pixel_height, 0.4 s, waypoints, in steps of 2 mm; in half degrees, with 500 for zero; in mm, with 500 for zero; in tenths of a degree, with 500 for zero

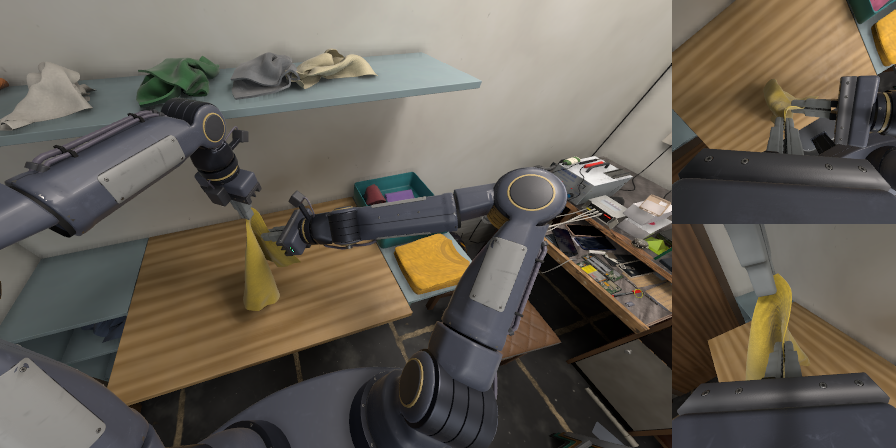R -174 478 405, -87 42 25, 27 0 96, 3. L -206 395 401, 6 99 13, 93 -1 -36, 3. Base. Camera 1570, 0 73 68, 100 0 0

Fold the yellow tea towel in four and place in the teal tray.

R266231548505511514497 L248211588490476503499 B500500500
